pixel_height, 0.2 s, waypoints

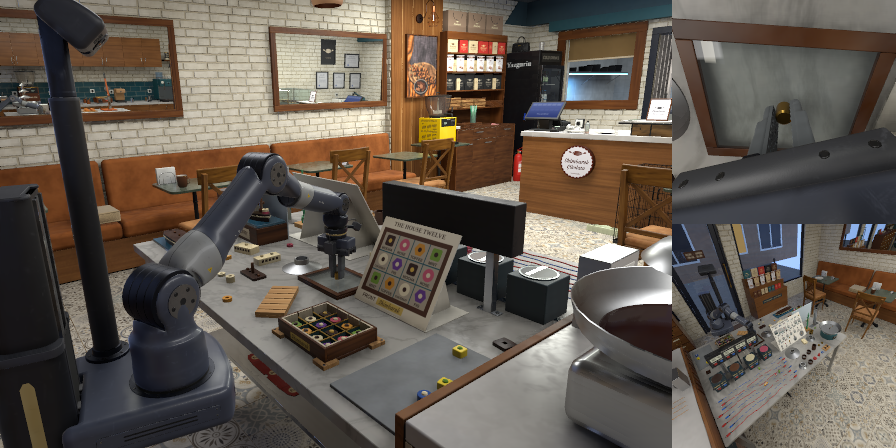R -12 531 1372, 0 100 1, 84 0 -54, 17. Base. Camera 561, -1 26 97, 100 3 0

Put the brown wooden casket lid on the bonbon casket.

R336265056500500500483 B500500500
